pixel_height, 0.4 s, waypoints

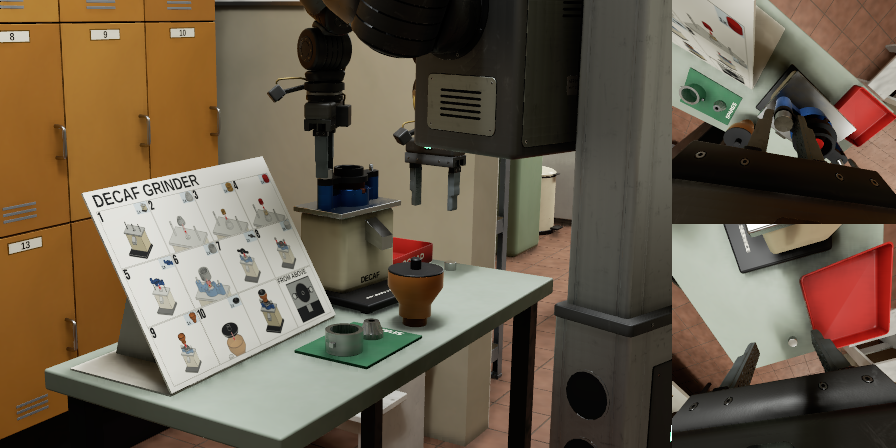R 191 358 1869, 0 100 0, -76 0 65, 73. L -19 270 1707, 0 100 0, 20 0 98, 31. Base. Camera 510, 0 21 98, 100 0 0

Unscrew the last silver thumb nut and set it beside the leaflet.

R433200152 L324168239500527500487 B500500500
